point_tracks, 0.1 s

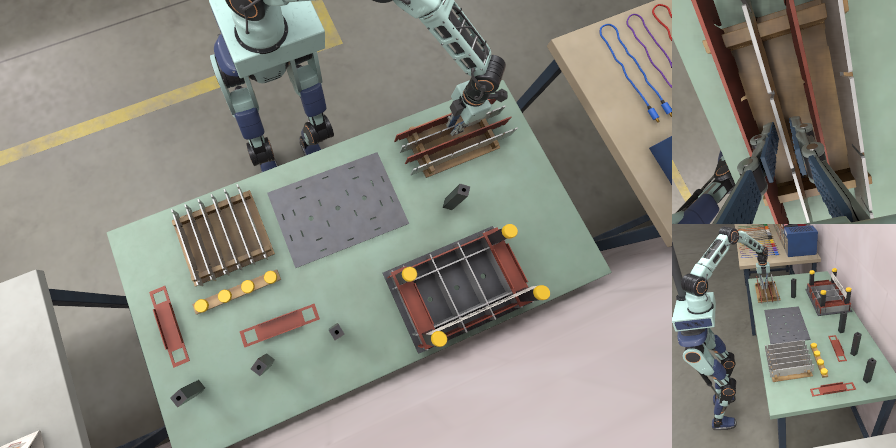R 365 -300 1253, -1 21 98, 39 90 -19, 18. Base. Camera 2031, 2 -22 -98
0: (465.9, 106.3, 1.136)
1: (450.6, 120.3, 1.257)
2: (456.1, 130.9, 1.249)
base: (0.000, 0.000, 0.000)

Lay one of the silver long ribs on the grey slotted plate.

0: (466.1, 106.1, 1.136)
1: (452.0, 122.8, 1.256)
2: (455.0, 128.5, 1.251)
